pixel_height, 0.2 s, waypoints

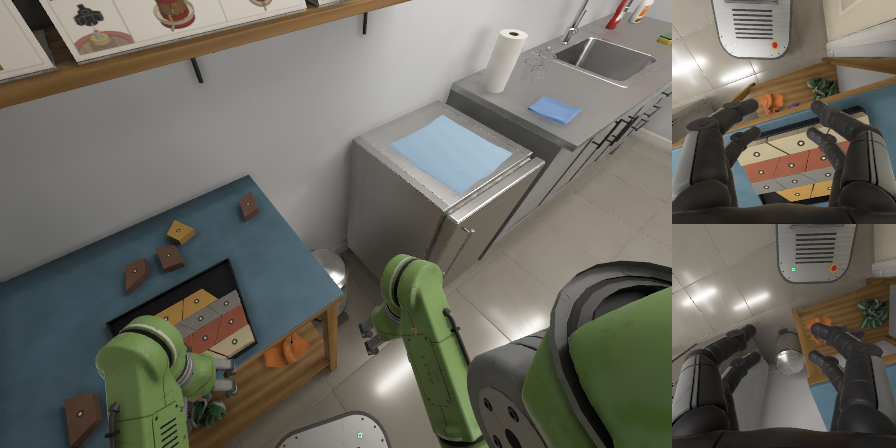R 116 665 210, 0 100 0, -96 0 -28, 60, tips 18 -38 146, 18 38 147, -18 38 147, -18 -38 147. L -252 661 107, 0 100 0, -96 0 -27, 58, tips 19 37 146, 18 -37 147, -18 -36 146, -18 37 147. Base. Camera 731, 0 79 62, 100 0 0

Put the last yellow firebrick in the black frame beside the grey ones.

R388336066500500500499t500500500i500499500m500499500r500501500 L207388070500500500501t500500500i500500500m500500500r500500500 B500500501
